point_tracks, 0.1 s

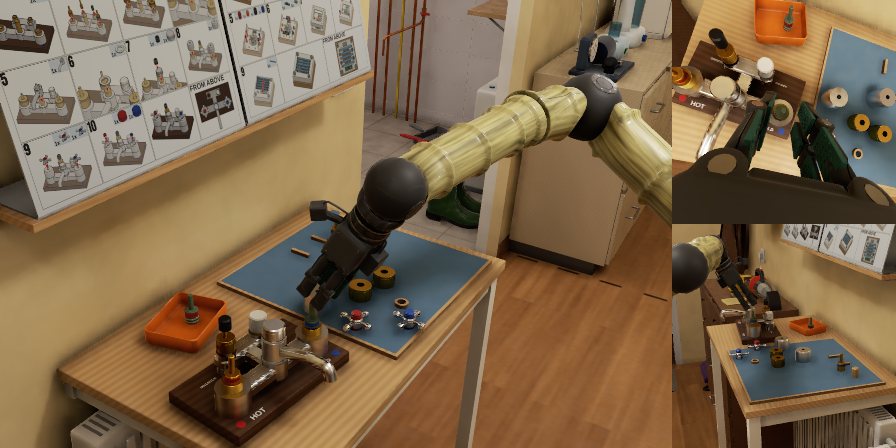R -22 98 1169, -44 63 64, 56 -36 75, 32. Base. Camera 781, 3 -89 -46
0: (356.6, 238.3, 1.092)
1: (311.3, 293.0, 1.150)
2: (330.3, 278.8, 1.188)
base: (0.000, 0.000, 0.000)

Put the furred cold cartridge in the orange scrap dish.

0: (355.6, 239.8, 1.094)
1: (310.5, 294.3, 1.152)
2: (329.4, 280.1, 1.190)
